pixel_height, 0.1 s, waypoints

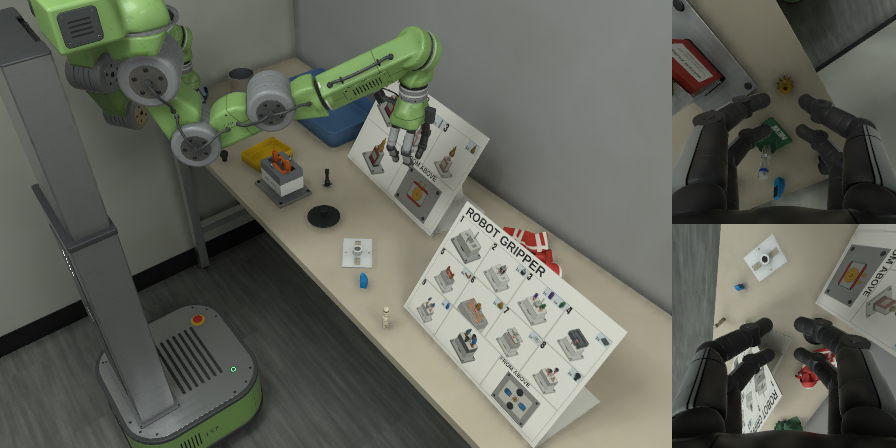R 155 803 1104, 0 100 0, 56 0 83, 21, tips 18 -18 147, 18 18 147, -18 18 147, -18 -18 147. L -477 1061 1702, 0 100 0, -100 0 1, 27, tips 18 21 146, 18 -22 146, -18 -22 147, -18 21 147. Base. Camera 1124, 0 68 74, 100 1 0

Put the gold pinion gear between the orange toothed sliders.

R407154320499501500501i500500500m500499500r500500500 L190111060500500500499t500500500i500500500m500500500r500500500 B501500500
